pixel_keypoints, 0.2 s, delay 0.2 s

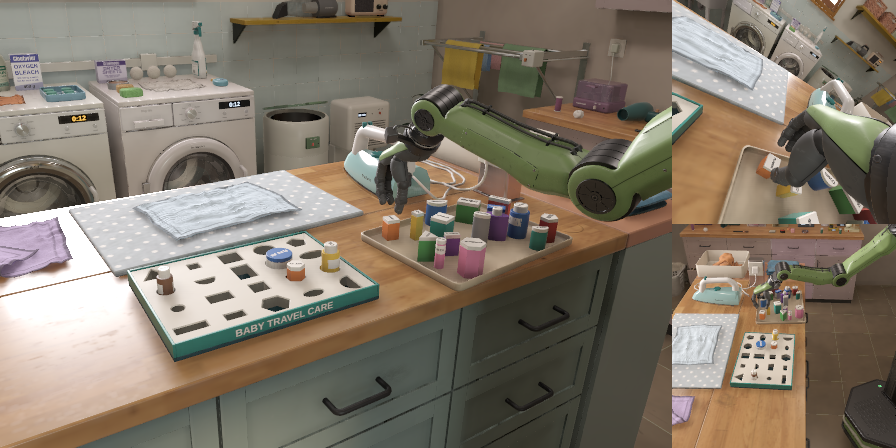R 107 -42 1103, -3 92 39, -36 -37 86, 34, tips 15 22 125, 24 71 125, 6 71 126, -10 40 66. Base. Camera 467, 2 -92 -39

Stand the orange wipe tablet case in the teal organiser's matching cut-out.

R560377502562477502549463502t500500499i500500500m500500500r500500500 B500500500
